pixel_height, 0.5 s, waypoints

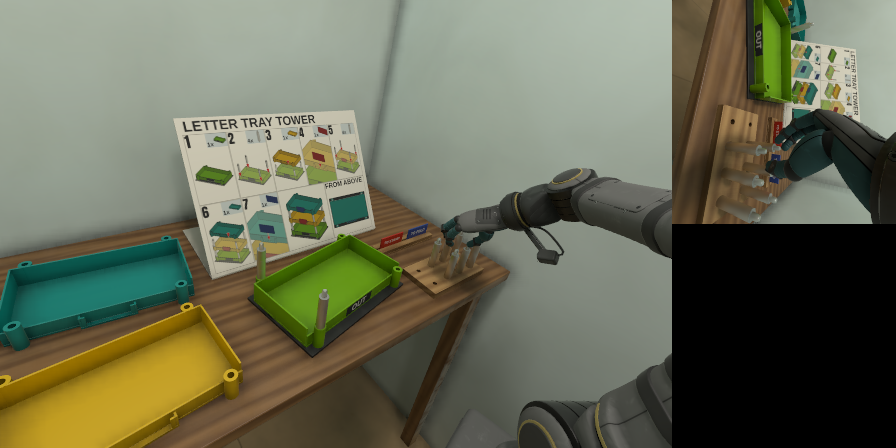R 289 342 556, 10 85 52, -98 0 20, 24, tips 12 21 105, 20 58 105, 5 57 105. Camera 450, 6 51 86, 99 -12 0

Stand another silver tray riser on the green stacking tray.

R454259062500501500500t500500500i499500500
